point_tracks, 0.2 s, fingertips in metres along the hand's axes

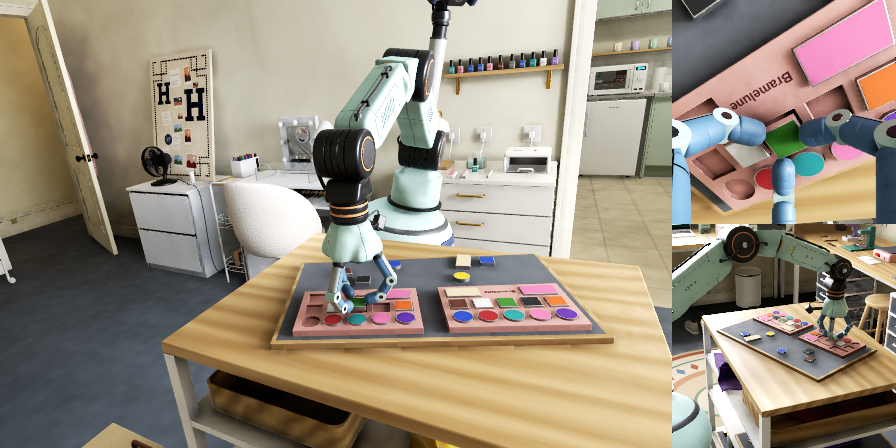R 34 133 686, 8 94 33, 42 27 -87, 29, tips 0 -23 132, 19 10 133, -20 11 133. Base. Camera 384, -9 -94 -33
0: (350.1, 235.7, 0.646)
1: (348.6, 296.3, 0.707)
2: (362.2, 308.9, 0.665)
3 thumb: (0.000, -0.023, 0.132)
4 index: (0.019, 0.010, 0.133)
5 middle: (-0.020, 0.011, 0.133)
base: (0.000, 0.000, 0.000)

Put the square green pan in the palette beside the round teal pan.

0: (350.7, 238.0, 0.648)
1: (351.1, 300.2, 0.702)
2: (360.6, 309.0, 0.672)
3 thumb: (0.000, -0.019, 0.130)
4 index: (0.015, 0.008, 0.131)
5 middle: (-0.016, 0.007, 0.130)
